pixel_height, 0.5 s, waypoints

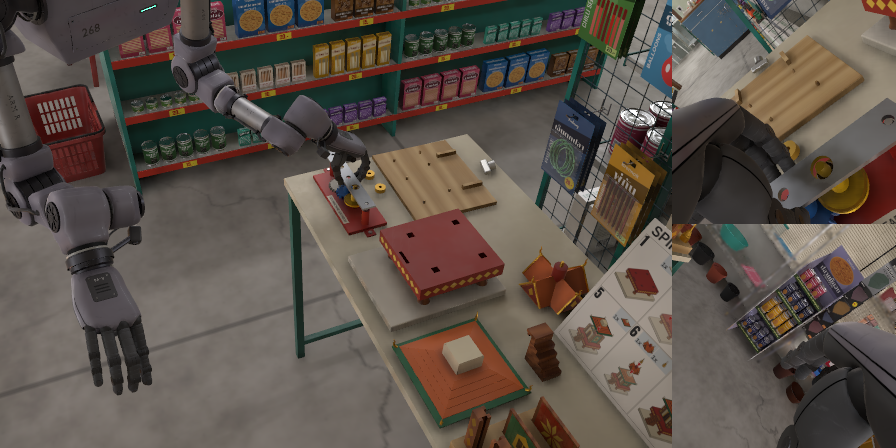R -300 797 583, -5 94 -33, 61 -23 -76, 96, tips 15 -12 123, 26 105 124, 5 106 125, -16 106 122, -40 102 103. L 45 990 1261, -1 100 3, -93 0 -37, 29, tips 16 -24 124, 22 -68 125, 5 -68 125, -12 -43 56, -28 -40 51. Base. Camera 1065, 1 67 74, 100 -1 0

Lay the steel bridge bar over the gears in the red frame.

R123358267 L349181062500500500485t501478493i499511497m500511496r500500500l500500500 B500500500
